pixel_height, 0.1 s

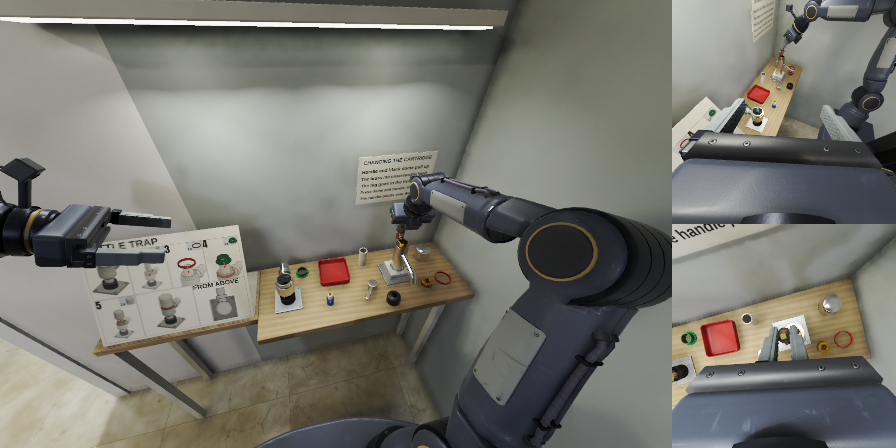R 214 453 565, -2 88 47, 100 0 4, 15. L -307 259 292, 82 43 39, 48 -12 -87, 110. Base. Camera 684, 0 62 79, 100 0 0

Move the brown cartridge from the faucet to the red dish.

R386228219500499500485 L159236425500500500500 B500500500
